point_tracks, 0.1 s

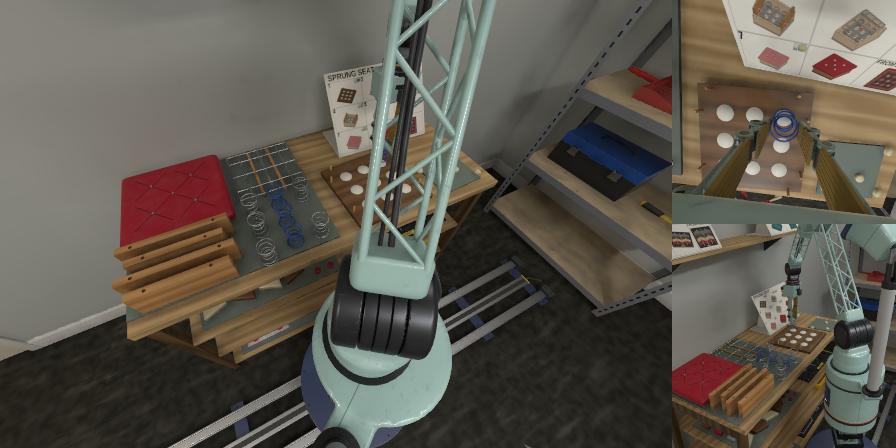R 174 -301 914, 0 59 81, 90 -35 26, 53. Base. Head -58 54. Camera 687, 0 -59 -81
0: (389.0, 107.9, 0.817)
1: (374.5, 142.4, 0.904)
2: (391.7, 137.0, 0.923)
base: (0.000, 0.000, 0.000)
head: (-1.012, 0.944)

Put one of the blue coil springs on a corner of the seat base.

0: (388.9, 108.3, 0.818)
1: (375.9, 142.3, 0.907)
2: (390.4, 137.7, 0.923)
